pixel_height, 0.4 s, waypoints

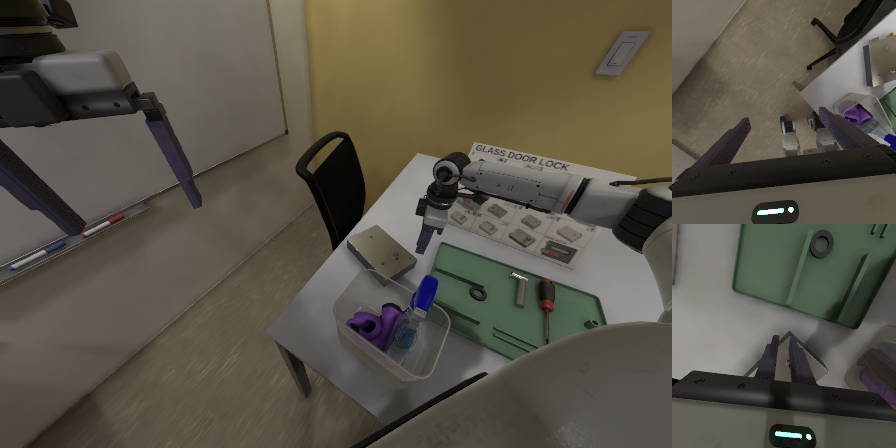R 254 508 447, 0 100 0, -36 0 -93, 19. L -266 190 233, 0 100 0, 92 0 39, 128. Base. Head -23 43. Camera 597, 0 68 73, 100 0 0

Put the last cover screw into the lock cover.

R479271080499484500500 L136208407500500500500
